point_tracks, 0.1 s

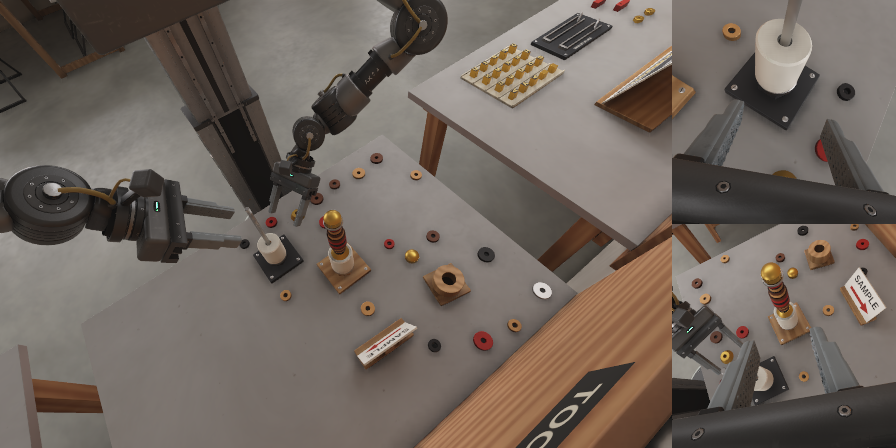R -167 4 497, 73 11 67, 35 78 -51, 47. L -128 -24 806, -31 89 33, -84 -42 36, 70. Base. Camera 756, -11 -51 -85
0: (139.1, 215.8, 0.417)
1: (223.7, 209.3, 0.515)
2: (231.3, 243.0, 0.480)
10: (297.0, 168.5, 0.767)
11: (270.6, 206.5, 0.823)
12: (298.5, 221.1, 0.790)
base: (0.000, 0.000, 0.000)

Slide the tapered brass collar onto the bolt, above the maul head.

0: (138.5, 216.2, 0.417)
1: (223.3, 209.6, 0.515)
2: (230.8, 243.3, 0.480)
10: (293.2, 158.8, 0.805)
11: (276.4, 202.2, 0.847)
12: (300.8, 207.6, 0.829)
